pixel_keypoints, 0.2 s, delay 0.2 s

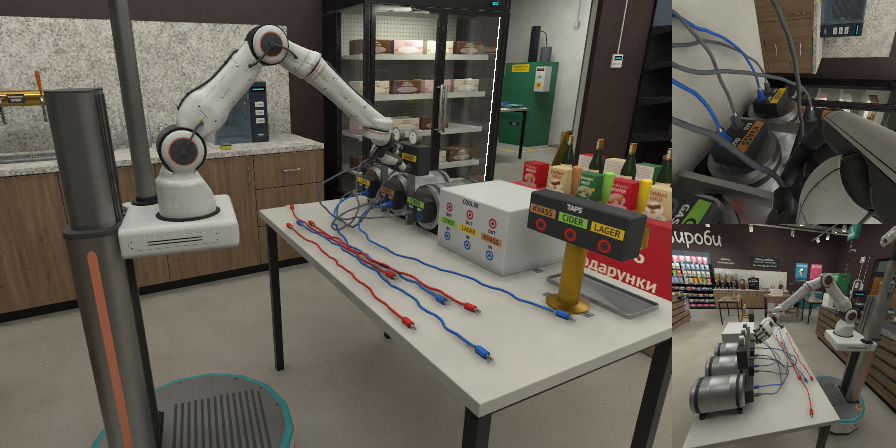R 239 -197 1660, 71 48 52, -44 -28 85, 0, tips 26 53 153, 26 78 156, 9 61 101, -14 58 90, -30 56 81. Base. Camera 1362, -1 -95 -32

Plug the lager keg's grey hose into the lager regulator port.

R542390500566419497562417503t498492501i499508501m500500503r500500503l500500503
